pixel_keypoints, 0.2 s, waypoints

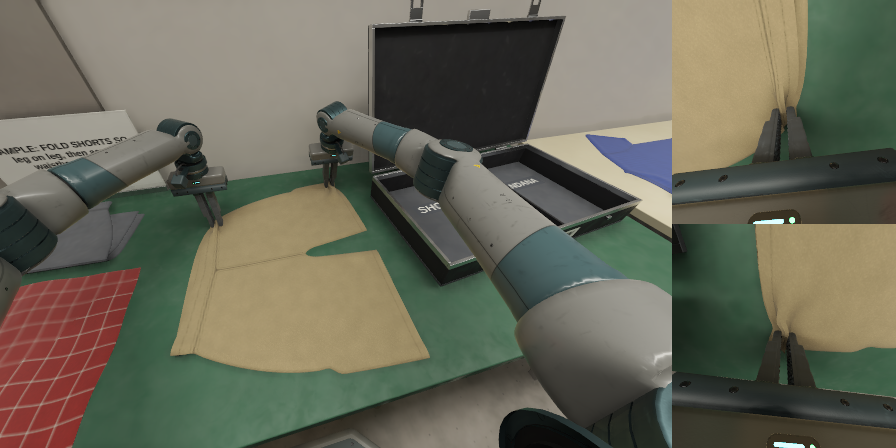R -25 -145 897, -7 52 85, -97 17 -18, 10. L -353 -7 753, -1 73 68, -97 16 -19, 10. Base. Head -14 43. Camera 526, 0 -73 -68

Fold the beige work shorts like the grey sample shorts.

R492401501493437499488439502 L368446505379496506386495504 B500499500 E499500
